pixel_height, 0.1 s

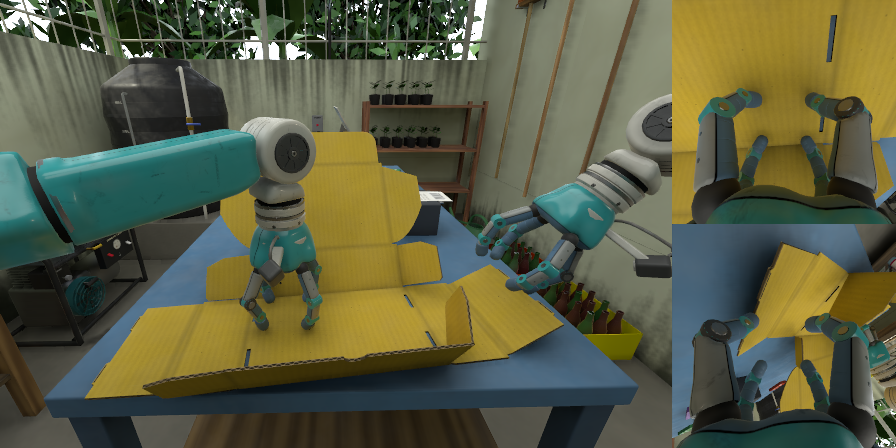R 230 205 353, -58 80 13, -78 -59 17, 68, tips 0 -43 124, 38 0 123, 0 38 123, -39 0 123. L -68 262 341, -1 100 0, -67 -1 -74, 62, tips 0 39 123, 39 0 123, 0 -37 123, -39 0 123. Base. Head 0 22. Camera 277, 0 38 93, 100 0 0

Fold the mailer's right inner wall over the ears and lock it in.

R488258085500500502487t500514498i500500500m500500500r500500500 L286312006498500500502t500501500i505500501m500498502r502500500 B500500500 E499500
